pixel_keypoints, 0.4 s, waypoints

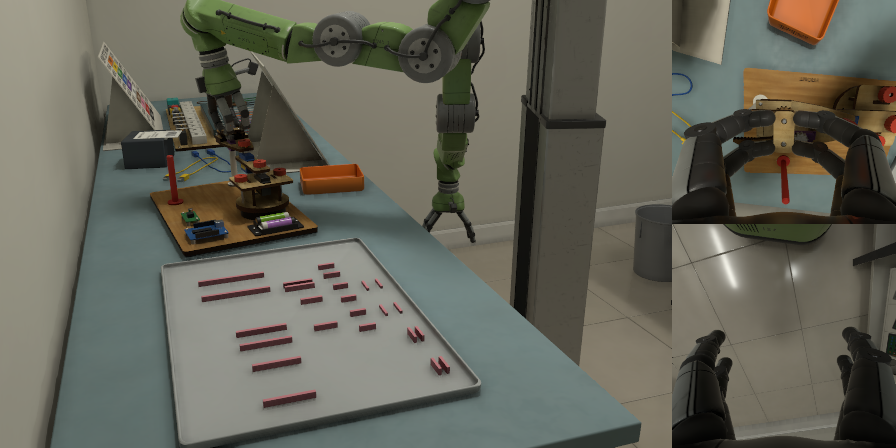R 334 41 2076, 3 93 36, -100 5 -5, 126, tips 18 -74 147, 18 74 147, -18 74 147, -18 -74 147. L -223 -198 1503, 20 90 38, 44 27 -86, 17, tips 19 16 130, 18 -16 129, -18 -17 130, -18 17 130. Base. Camera 1314, -3 -93 -36

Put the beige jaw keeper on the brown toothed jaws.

R610463500t500500500i500500500m500500500r500500500 L383286501399367505396365496t500498499i500503499m500505498r500495498 B500500500
